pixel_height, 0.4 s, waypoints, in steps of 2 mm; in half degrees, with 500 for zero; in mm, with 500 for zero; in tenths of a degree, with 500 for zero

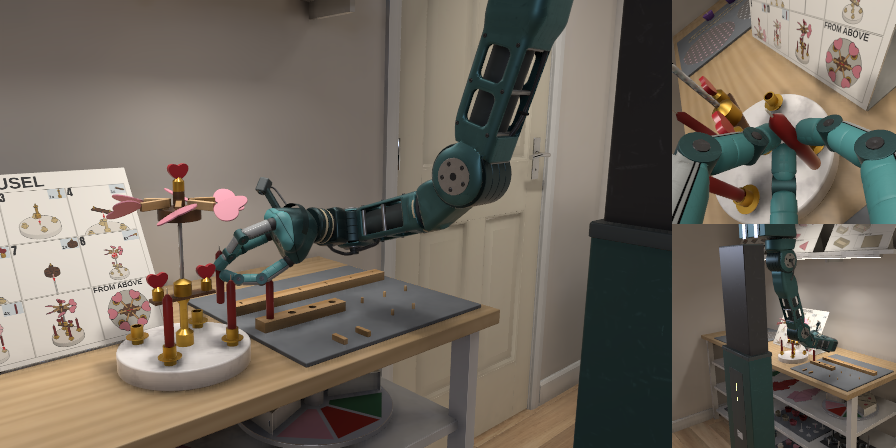R -173 239 895, -85 41 -35, 12 78 62, 9, tips 0 -11 151, 16 9 152, -8 5 151. Base. Camera 1162, 0 18 98, 100 0 0

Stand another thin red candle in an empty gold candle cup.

R200271460500500499491t500505497i488494493m508498497 B500500500
